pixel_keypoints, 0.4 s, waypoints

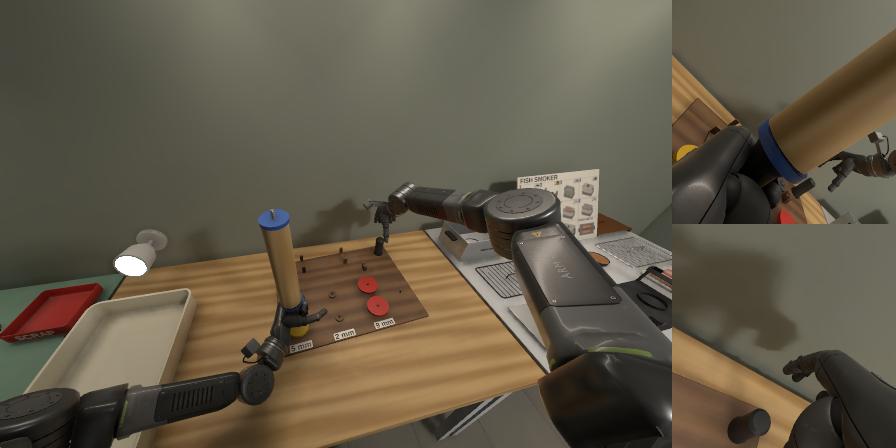R 173 21 843, 0 80 59, -10 -59 80, 96, tips 15 -12 123, 24 106 124, 6 106 126, -10 40 66, -21 39 60. L -56 197 599, 86 -35 37, 51 53 -68, 12, tips 7 -4 123, 20 -28 77, 5 -33 71, -9 -31 67, -19 -30 65. Base. Head -15 36. Camera 646, 0 -80 -59

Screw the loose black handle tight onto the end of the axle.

R548476521547526533541504506t500519502i500482502m500484500r500500500l501500500 L435641498482617495474600504t500500500i500500500m500499497r499500498l502499498 B500500500
